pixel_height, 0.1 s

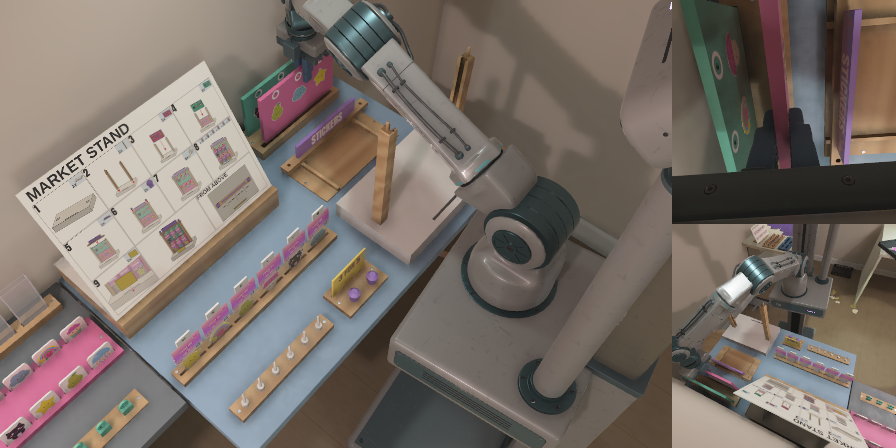R -66 1076 1142, 0 100 0, 77 0 -64, 9. Base. Camera 1218, 0 83 57, 100 -1 0

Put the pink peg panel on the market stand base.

R312062191500494500492 B500500500
